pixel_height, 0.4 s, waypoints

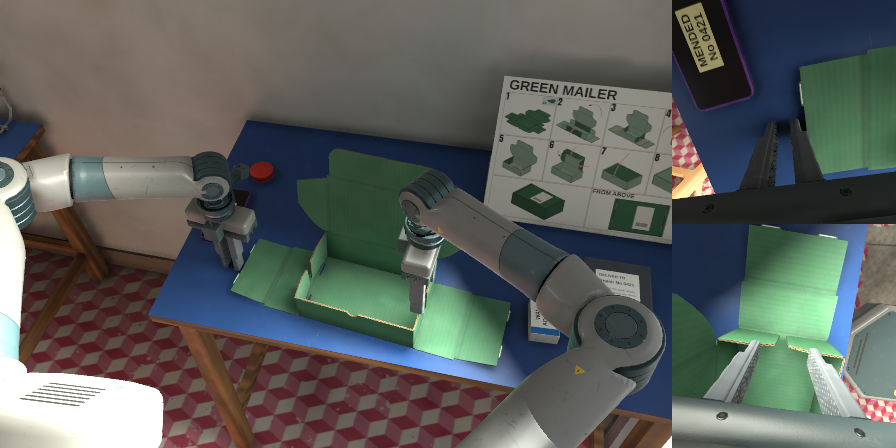R 100 995 667, 1 100 1, -34 1 -94, 63. L -282 1067 807, -3 100 1, 94 3 -34, 16. Base. Camera 1080, -5 76 64, 100 6 0

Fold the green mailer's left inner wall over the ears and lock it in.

R421293075499500501501 L236262012500500500501 B500500500
